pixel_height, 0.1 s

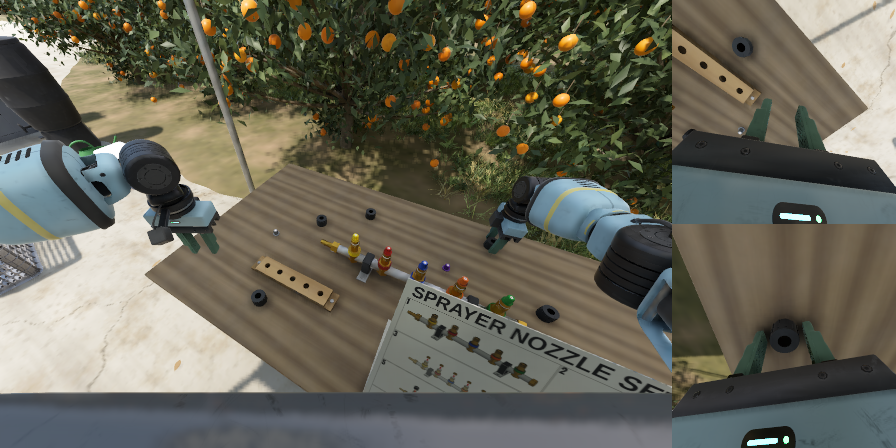R 497 555 451, -1 100 1, -32 0 -95, 50. L -300 405 317, 0 100 0, -100 0 1, 34. Base. Camera 573, 0 72 69, 100 0 0

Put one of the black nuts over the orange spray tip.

R491242018500500500500 L203246168 B500500500
